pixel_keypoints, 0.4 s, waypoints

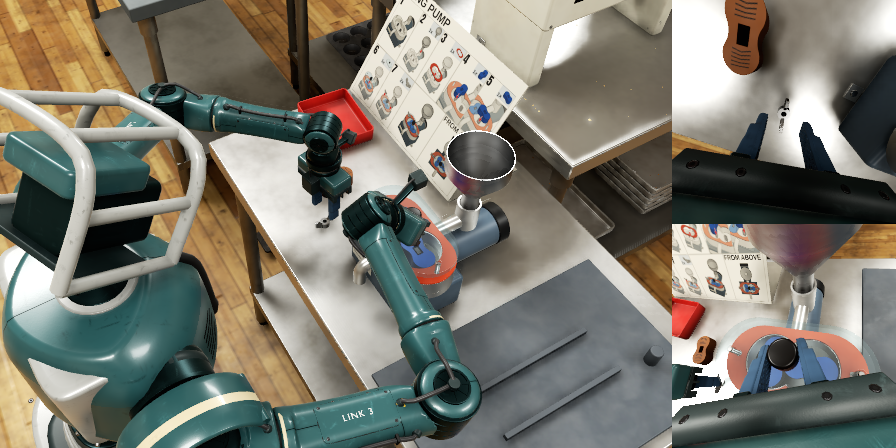R 138 -10 1260, 44 0 90, 78 50 -38, 33. L -22 -37 1441, 0 62 78, 65 59 -47, 42. Base. Camera 1172, 0 -62 -79

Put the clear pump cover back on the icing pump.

R550496506570491501579499510 L487412500 B500500500
